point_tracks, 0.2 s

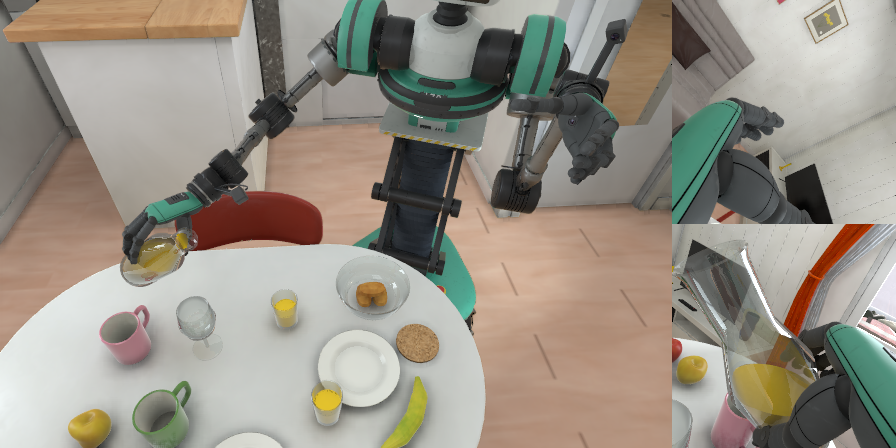R -346 64 832, -31 93 21, -73 -9 -68, 71, tips 16 5 125, 20 90 126, 3 90 125, -13 88 122, -27 88 109. L 274 -123 547, -89 19 -41, -43 -67 61, 96, tips 15 12 123, 21 -106 124, 4 -106 125, -13 -107 122, -28 -104 102. Camera 1546, 0 -71 -70
0: (171.1, 198.0, 0.807)
1: (179.4, 257.0, 0.862)
2: (132.1, 255.1, 0.801)
3: (0.016, 0.005, 0.125)
4: (0.020, 0.090, 0.126)
5: (0.003, 0.090, 0.125)
6: (-0.013, 0.088, 0.122)
7: (-0.027, 0.088, 0.109)
10: (608.5, 117.9, 0.596)
11: (518.3, 104.1, 0.582)
12: (585.5, 152.3, 0.511)
13: (0.015, 0.012, 0.123)
14: (0.021, -0.106, 0.124)
15: (0.004, -0.106, 0.125)
16: (-0.013, -0.107, 0.122)
17: (-0.028, -0.104, 0.102)

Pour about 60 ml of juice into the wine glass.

0: (164.7, 208.5, 0.820)
1: (163.7, 263.3, 0.876)
2: (125.8, 261.8, 0.819)
3: (0.018, 0.053, 0.114)
4: (0.020, 0.064, 0.124)
5: (0.004, 0.078, 0.123)
6: (-0.012, 0.083, 0.122)
7: (-0.028, 0.088, 0.109)
10: (609.1, 117.4, 0.597)
11: (519.0, 103.4, 0.582)
12: (586.3, 151.6, 0.512)
